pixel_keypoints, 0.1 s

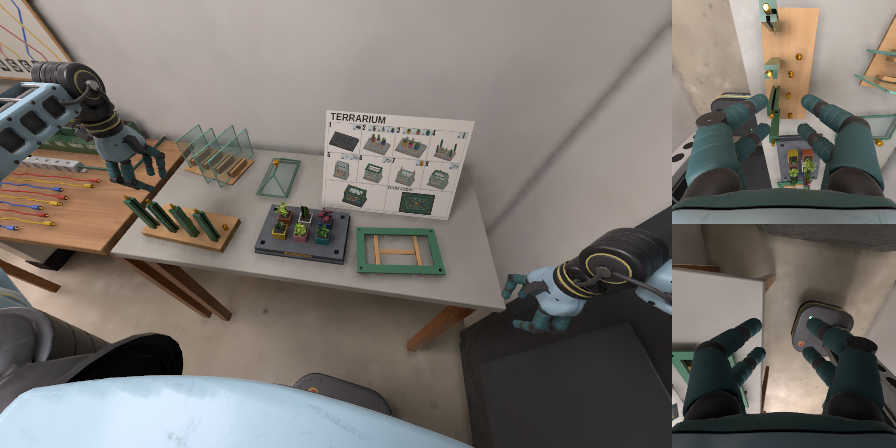R 391 178 511, 0 59 80, -2 80 -59, 46, tips 19 -31 131, 19 31 131, -19 30 131, -19 -30 131. L -460 -110 599, 0 60 80, 22 -78 58, 34, tips 19 25 131, 19 -24 131, -19 -24 130, -19 24 130. Base. Head 15 53. Camera 636, 0 -60 -80

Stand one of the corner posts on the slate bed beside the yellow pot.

R726591498678603495689646503t500500500i500500500m500500500r500500500 L252367500298424493286440507t500496499i500506499m500505499r500495499 B500500500
